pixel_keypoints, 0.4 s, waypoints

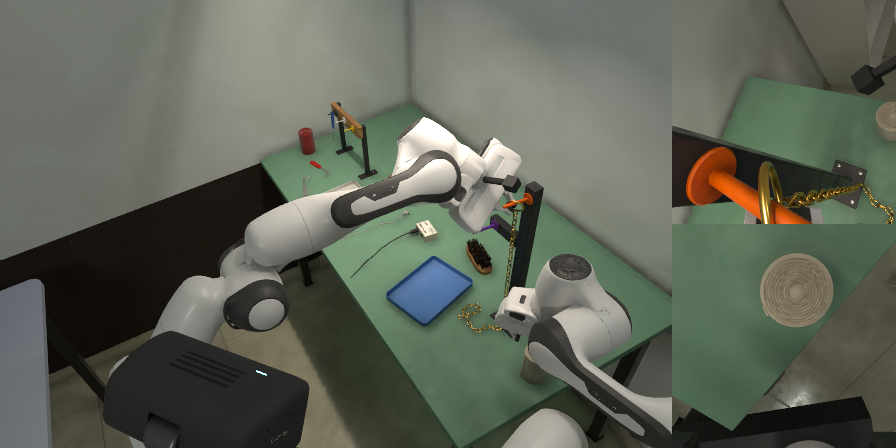R 444 263 1111, 10 67 74, 88 28 -37, 80. L 378 -39 1107, 80 57 19, -55 82 -17, 4. Camera 1201, -13 -73 -67

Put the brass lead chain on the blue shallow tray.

R712633500 L609426472650479473653469472
